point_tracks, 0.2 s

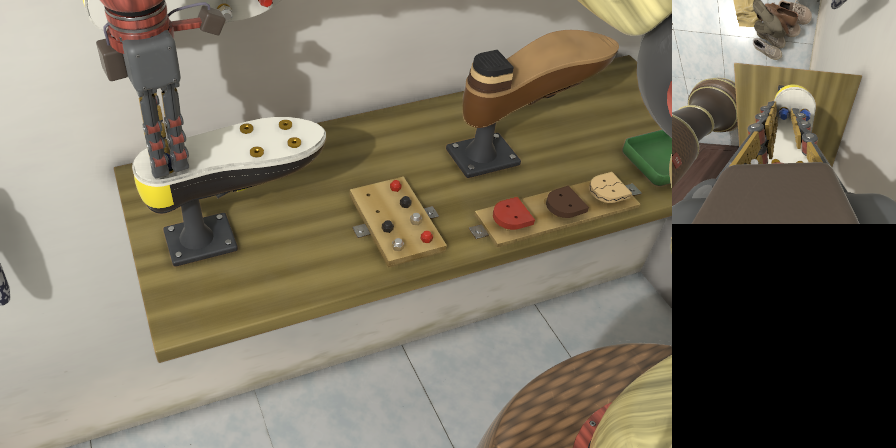R -215 -90 901, -2 70 72, -46 -64 61, 23. Camera 787, 1 -69 -72
0: (147.3, 69.4, 0.815)
1: (168.9, 160.8, 0.888)
2: (158.0, 141.1, 0.914)

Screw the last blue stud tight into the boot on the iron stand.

0: (146.5, 69.2, 0.815)
1: (176.0, 156.6, 0.893)
2: (150.4, 144.2, 0.909)
